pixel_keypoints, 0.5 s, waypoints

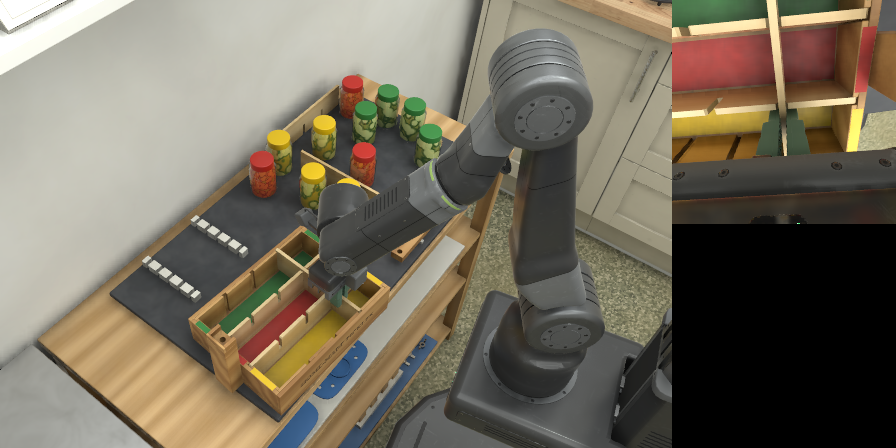R 5 128 1177, -3 64 77, 65 -57 50, 5. Base. Camera 1056, 3 -64 -77

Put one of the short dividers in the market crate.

R504547503494619499508599505 B500500500
